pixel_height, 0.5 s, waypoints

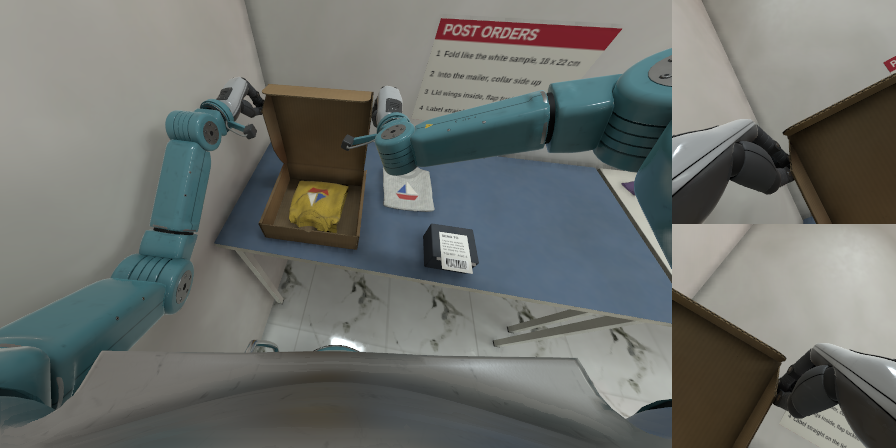R 100 314 534, -8 71 70, 22 -67 71, 0, tips 13 44 123, 21 48 125, 5 49 125. L -194 317 577, 31 71 63, 6 65 -76, 0, tips 13 -44 123, 21 -49 125, 5 -49 125. Base. Camera 620, 0 83 56, 100 0 0

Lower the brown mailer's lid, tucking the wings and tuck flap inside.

R374115307499499501500t502507498i500496499m499498499 L261107304499500500501t504479490i499515492m500508496 B500500500
